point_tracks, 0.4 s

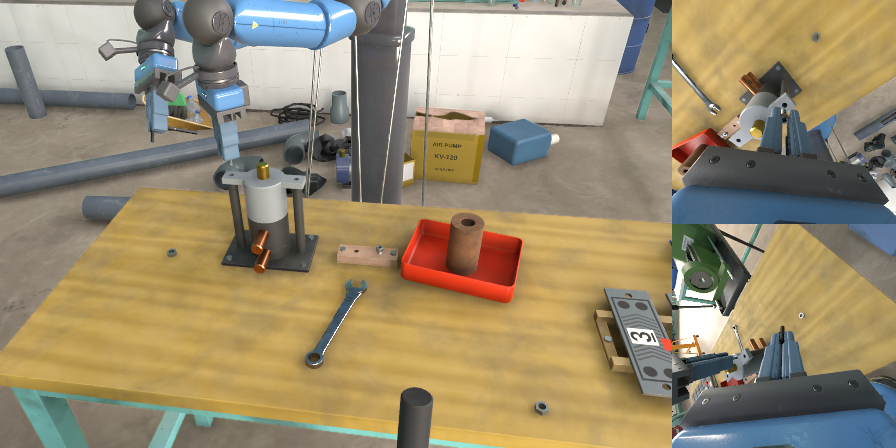R -336 -186 1023, 7 99 -11, -67 13 73, 5. L -189 -129 949, 2 81 58, -51 -49 71, 12. Base. Camera 662, -2 -81 -58
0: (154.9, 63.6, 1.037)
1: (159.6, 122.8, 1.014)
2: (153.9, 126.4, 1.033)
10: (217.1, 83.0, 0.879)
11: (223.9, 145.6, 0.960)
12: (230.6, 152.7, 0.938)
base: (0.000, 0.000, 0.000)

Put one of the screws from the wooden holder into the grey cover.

0: (154.9, 63.9, 1.036)
1: (159.0, 123.6, 1.015)
2: (154.5, 126.3, 1.030)
10: (217.9, 89.2, 0.886)
11: (225.2, 152.2, 0.963)
12: (229.5, 156.7, 0.949)
